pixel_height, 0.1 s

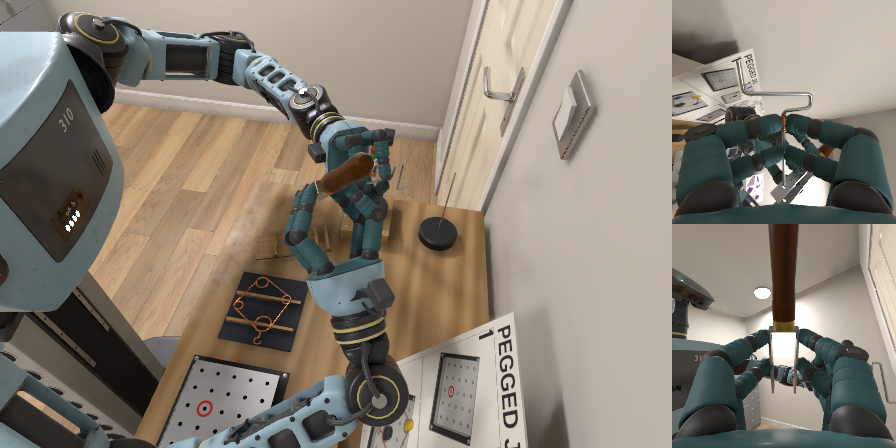R -12 337 333, -26 -61 75, 91 10 40, 24, tips 18 -20 130, 19 20 130, -19 20 130, -19 -21 130. L 56 376 382, 41 -10 -91, 4 -99 13, 0, tips 19 8 109, 19 -9 108, -19 -8 109, -19 8 109. Base. Camera 699, 0 76 65, 100 -1 0

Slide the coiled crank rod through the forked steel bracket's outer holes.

R324194363500500500485t500526488i501459475m501459475r501541473 L376189324500500500501t500499498i500503498m500503498r500497498 B500500500
